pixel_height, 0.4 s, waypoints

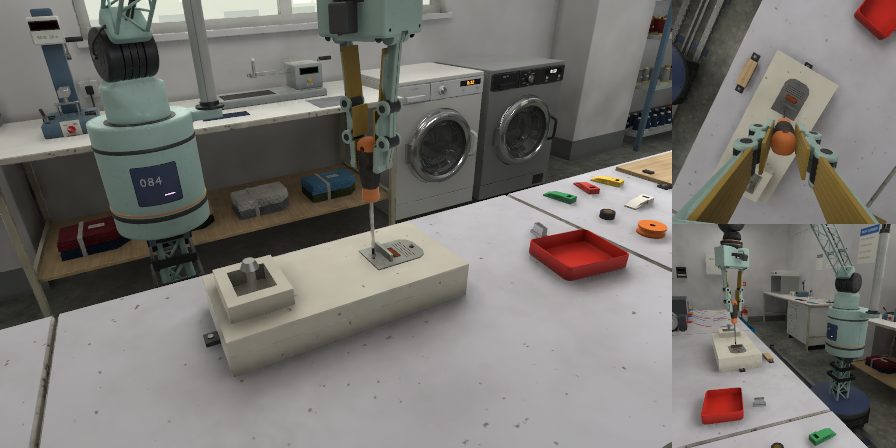R 42 211 653, 0 100 0, 72 0 -69, 31. Camera 461, -2 45 89, 100 5 0

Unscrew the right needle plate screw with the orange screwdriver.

R371152250500422500470
